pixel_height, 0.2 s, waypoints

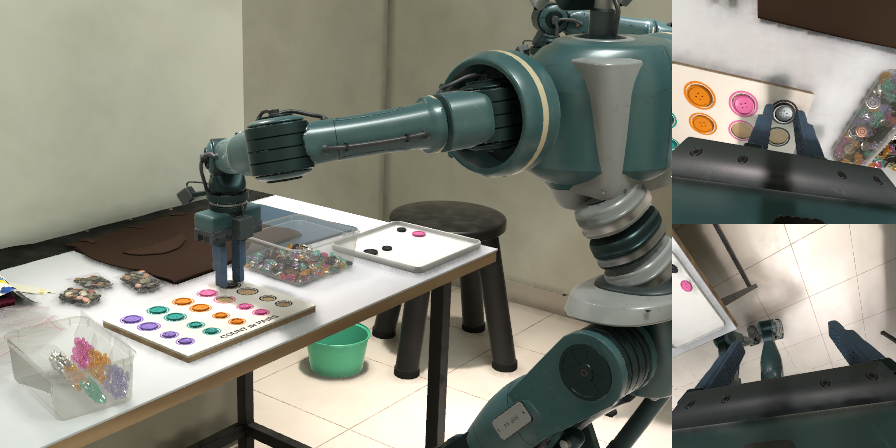R 419 381 1998, 0 100 0, 78 0 62, 110. L -174 575 1604, 0 100 0, 66 0 75, 27. Base. Camera 602, 0 29 96, 100 -1 0

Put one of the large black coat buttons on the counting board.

R541122221 L229278024500500500514 B500500500
